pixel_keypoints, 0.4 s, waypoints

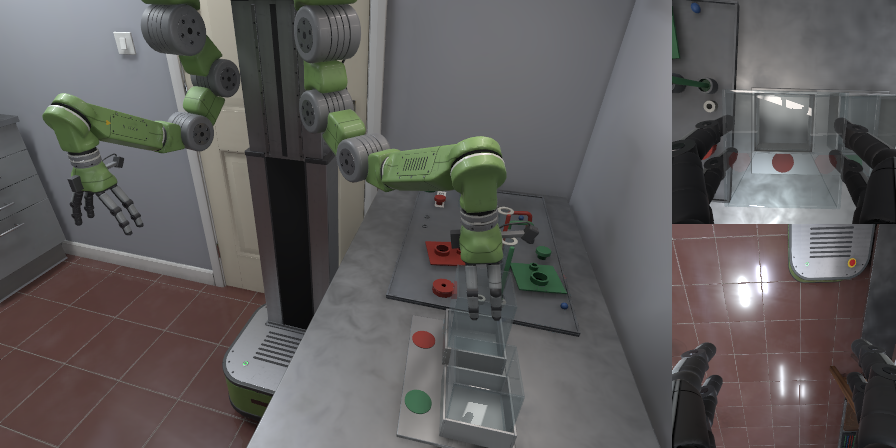R -547 -6 955, 1 86 52, 95 15 -27, 126, tips 18 -74 147, 18 74 147, -18 74 147, -18 -74 147. L 274 126 742, 21 86 46, -25 50 -83, 94, tips 18 55 147, 18 -55 148, -18 -55 148, -18 55 148. Base. Camera 1454, -1 -86 -52

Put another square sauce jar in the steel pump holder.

L642520502647629511644577494t500480500i500531499m500530499r500470499 B500500500
